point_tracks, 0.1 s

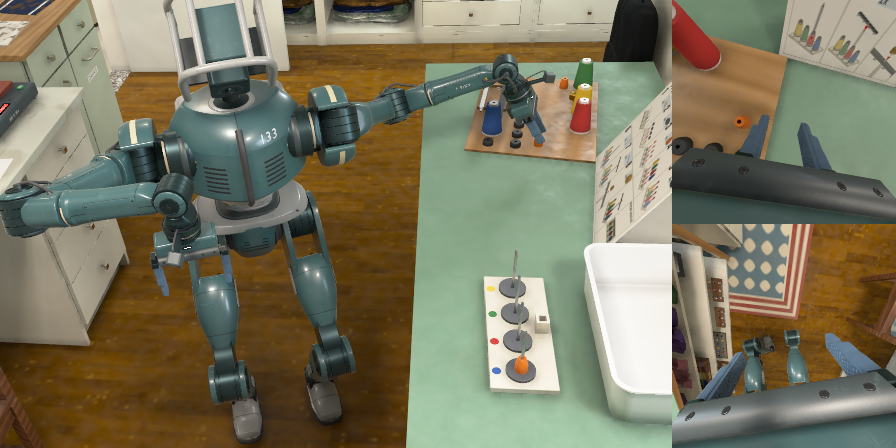R -267 111 1412, 7 77 63, -97 20 -14, 110. L 539 -238 1942, 54 73 42, -27 62 -74, 41. Base. Camera 1168, -7 -77 -63
0: (183.1, 232.9, 1.336)
1: (229.1, 273.6, 1.421)
2: (161.6, 287.8, 1.403)
10: (519.7, 96.2, 1.891)
11: (538.6, 138.9, 1.919)
12: (540.1, 126.6, 1.964)
base: (0.000, 0.000, 0.000)

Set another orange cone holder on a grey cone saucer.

0: (183.1, 232.6, 1.336)
1: (229.1, 273.4, 1.421)
2: (161.6, 287.6, 1.403)
10: (520.7, 89.4, 1.934)
11: (539.3, 131.2, 1.962)
12: (540.8, 119.2, 2.007)
